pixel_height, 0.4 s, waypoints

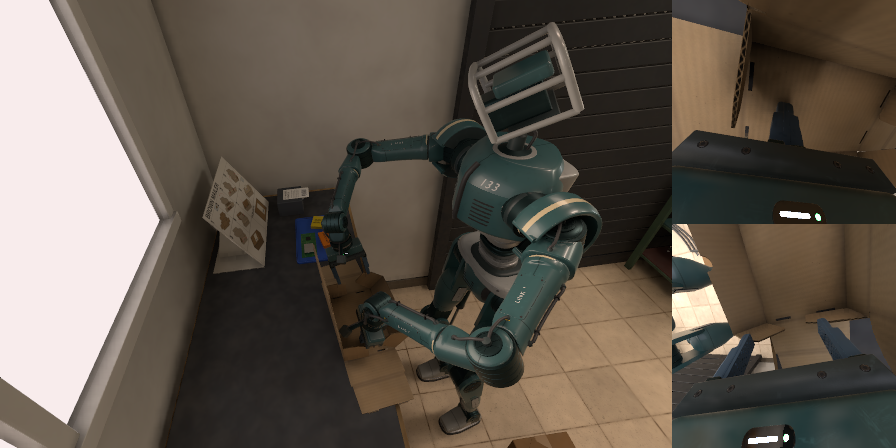R 0 845 759, 22 97 -13, -96 18 -23, 89. L 22 919 572, -19 97 18, -21 -22 95, 0. Base. Camera 944, -4 64 77, 100 6 0

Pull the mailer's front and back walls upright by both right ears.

R349278088500500503476 L367328090499501500500 B500500500
